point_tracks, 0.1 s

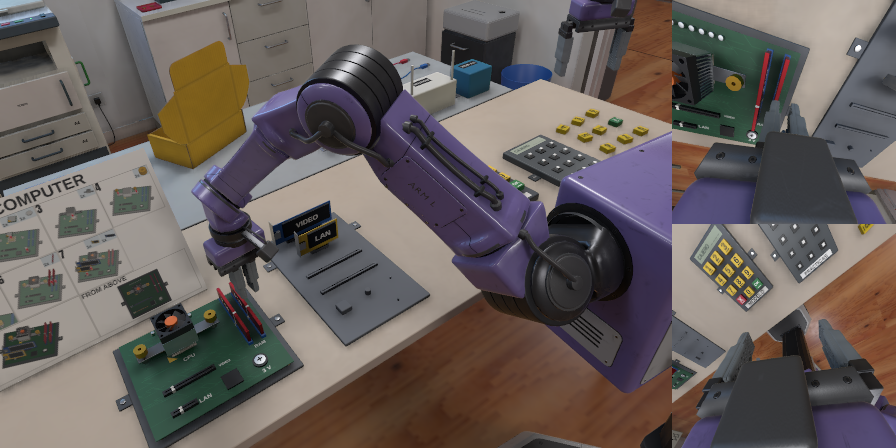R 485 -306 964, 8 78 62, 99 -12 2, 94. L -164 115 917, 7 78 62, 77 -44 46, 15. Base. Camera 718, -8 -78 -62
0: (602.0, -1.8, 0.889)
1: (557.2, 67.4, 0.963)
2: (615.4, 60.8, 0.965)
10: (232.4, 235.7, 0.843)
11: (253.5, 280.9, 0.925)
12: (237.4, 290.3, 0.909)
base: (0.000, 0.000, 0.000)

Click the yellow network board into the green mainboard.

0: (602.0, -1.7, 0.890)
1: (557.2, 67.4, 0.964)
2: (615.4, 60.9, 0.966)
10: (241.9, 222.5, 0.854)
11: (261.4, 267.7, 0.939)
12: (247.7, 278.4, 0.919)
